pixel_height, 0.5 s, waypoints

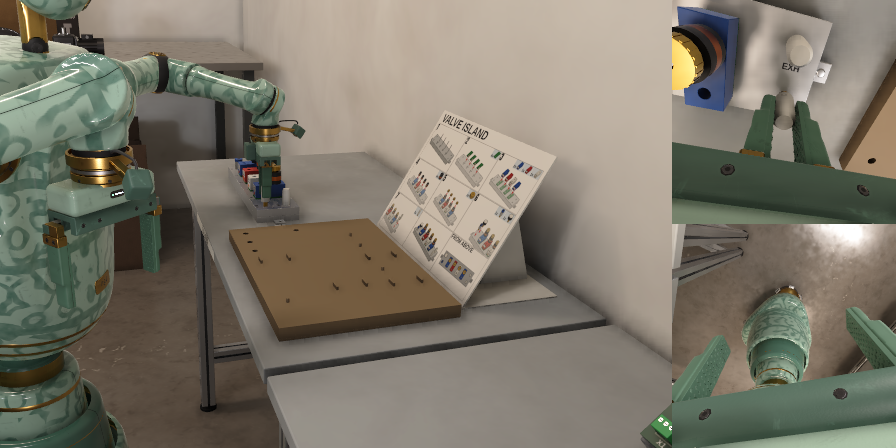R -251 338 734, 0 100 0, -56 0 -83, 110. L -150 476 1527, 0 100 -1, 31 -1 -95, 18. Base. Camera 520, 1 34 94, 100 -3 0

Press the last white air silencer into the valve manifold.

R110277182 L264194034500500500482 B500500500
